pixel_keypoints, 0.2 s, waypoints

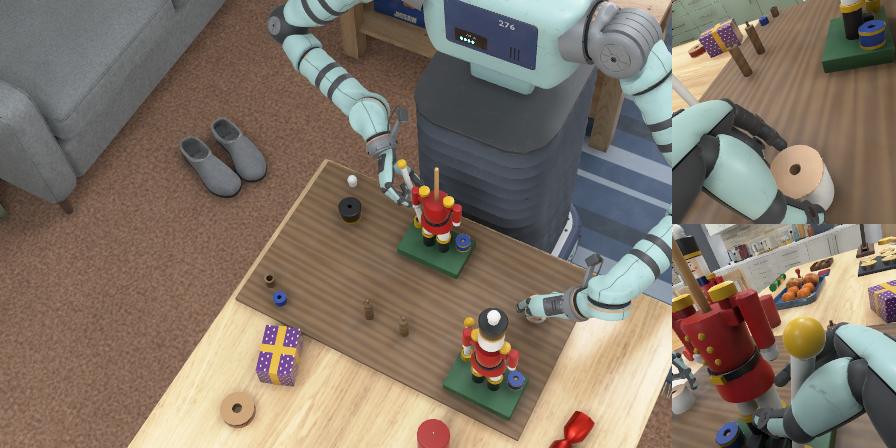R 167 -55 1913, 81 58 7, -50 76 -41, 14, tips 13 21 104, 13 58 105, 5 37 63. L 396 163 1863, 4 16 99, 99 -15 -1, 37, tips 12 -5 105, 12 -73 106, 5 -37 58. Base. Camera 1755, -9 -51 -85

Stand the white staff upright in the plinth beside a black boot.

Rt500500500i500500500m500500499 L710613497715617497683625497t500500500i500499500m500500504 B500500500
